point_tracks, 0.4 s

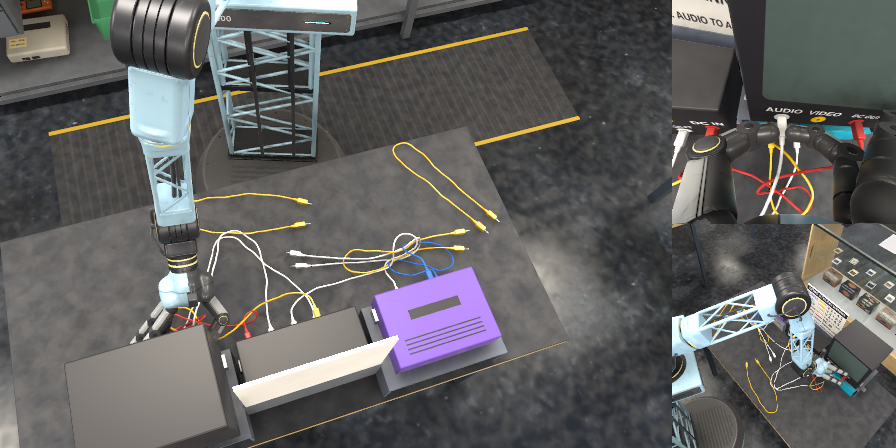R -306 262 1230, 7 96 27, -94 15 -30, 6, tips 0 -18 158, 30 123 158, 0 11 160, -30 126 155. Base. Camera 1374, 6 -41 -91
0: (186.6, 292.1, 1.198)
1: (200.3, 342.1, 1.234)
2: (188.3, 344.6, 1.226)
3: (0.000, -0.018, 0.158)
4: (0.030, 0.123, 0.158)
5: (0.000, 0.011, 0.160)
6: (-0.030, 0.126, 0.155)
base: (0.000, 0.000, 0.000)

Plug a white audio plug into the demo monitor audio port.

0: (186.2, 291.6, 1.198)
1: (198.3, 342.0, 1.232)
2: (189.0, 343.9, 1.227)
3: (0.000, -0.006, 0.151)
4: (0.030, 0.124, 0.157)
5: (0.000, -0.007, 0.149)
6: (-0.030, 0.126, 0.156)
